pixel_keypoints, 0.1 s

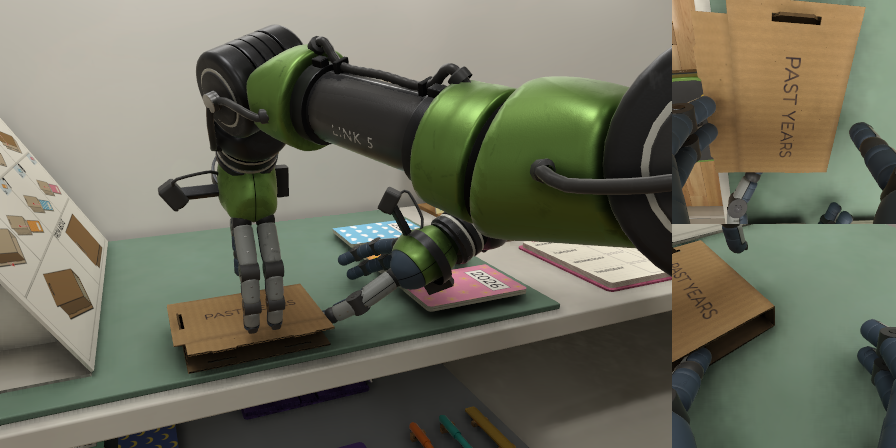R 3 81 658, -81 39 44, 29 -39 88, 118, tips 0 -69 146, 12 67 146, -12 67 146. L -91 69 582, -1 94 35, -33 -33 88, 106, tips 0 62 146, 12 -61 147, -12 -61 146. Base. Camera 300, -2 -96 -29

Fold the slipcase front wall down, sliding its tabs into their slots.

R588558499487661510517569499t500502501i500500500m500500500 L412455512406576512432656508t500500500i500500500m500500500 B500500500
